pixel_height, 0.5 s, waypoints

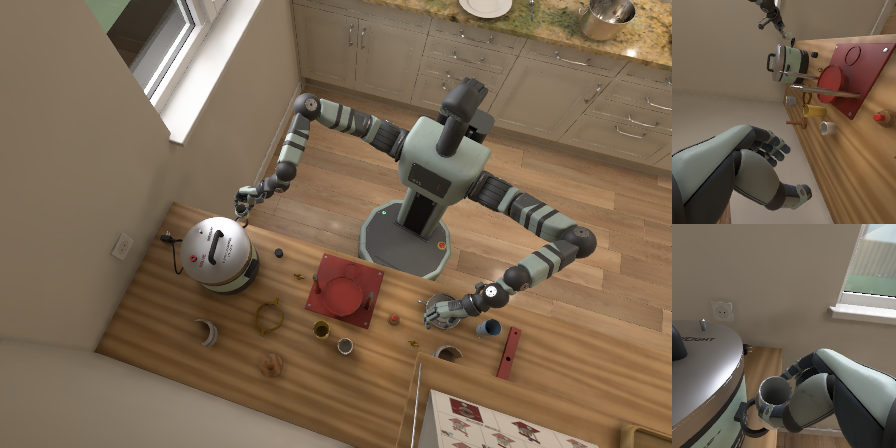R -348 1338 606, -41 74 -53, -79 0 61, 22, tips 13 15 104, 13 61 105, 5 38 53, -8 36 47. L 303 1242 182, -24 84 -48, 97 16 -20, 44, tips 13 -10 104, 18 -67 105, 3 -67 105, -10 -68 102. Base. Camera 1527, 0 93 38, 100 0 0

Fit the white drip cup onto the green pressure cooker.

R239210188500500499485t502523494i503480494m500500500r500499501 L436322285501499500501t500500500i500500500m500500500r500500500 B500500500
